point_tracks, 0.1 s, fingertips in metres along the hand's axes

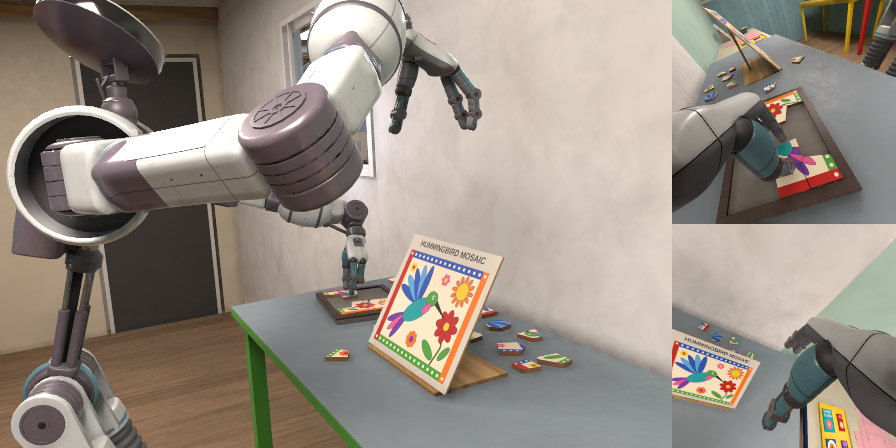R 178 -189 1037, 6 98 16, 97 -10 23, 119, tips 21 -14 152, 30 130 154, 6 130 155. L 43 202 1791, -16 98 9, -31 -14 94, 20, tips 21 -30 153, 23 -86 155, 9 -54 91. Base. Camera 538, -6 -99 -16
0: (428.5, 54.9, 1.017)
1: (395.6, 123.9, 1.021)
2: (465.1, 119.4, 1.053)
3 thumb: (0.021, -0.014, 0.152)
4 index: (0.030, 0.130, 0.154)
5 middle: (0.006, 0.130, 0.155)
10: (354.4, 249.3, 1.780)
11: (346.4, 284.4, 1.809)
12: (350.5, 287.4, 1.772)
13 thumb: (0.021, -0.030, 0.153)
14 index: (0.023, -0.086, 0.155)
15 middle: (0.009, -0.054, 0.091)
base: (0.000, 0.000, 0.000)

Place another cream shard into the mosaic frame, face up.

0: (428.3, 54.9, 1.017)
1: (395.5, 123.8, 1.021)
2: (465.0, 119.3, 1.053)
10: (354.2, 246.8, 1.778)
11: (346.1, 281.9, 1.808)
12: (350.4, 284.9, 1.770)
13 thumb: (0.021, -0.029, 0.153)
15 middle: (0.009, -0.054, 0.093)
